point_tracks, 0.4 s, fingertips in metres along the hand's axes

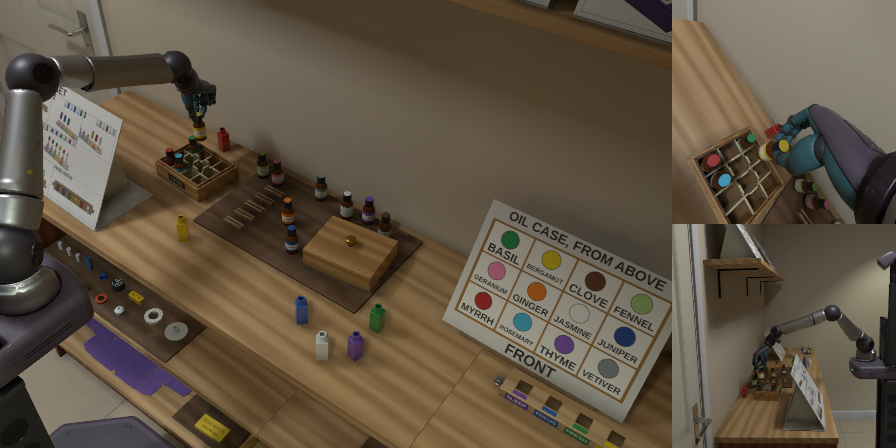R -373 -292 1851, -1 75 67, 21 -65 73, 14, tips 15 32 124, 23 60 125, 6 61 125, -10 42 56, -22 42 51. Base. Camera 1207, 2 -74 -67
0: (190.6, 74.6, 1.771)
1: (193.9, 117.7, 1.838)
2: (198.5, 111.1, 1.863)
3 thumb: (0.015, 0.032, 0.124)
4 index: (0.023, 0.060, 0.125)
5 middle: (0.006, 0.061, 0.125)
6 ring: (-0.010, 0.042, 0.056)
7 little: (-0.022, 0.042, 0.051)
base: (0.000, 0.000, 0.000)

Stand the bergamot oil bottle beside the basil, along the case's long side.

0: (190.8, 77.3, 1.777)
1: (195.0, 118.8, 1.850)
2: (197.8, 114.7, 1.865)
3 thumb: (0.015, 0.048, 0.119)
4 index: (0.022, 0.052, 0.122)
5 middle: (0.006, 0.053, 0.121)
7 little: (-0.021, 0.042, 0.051)
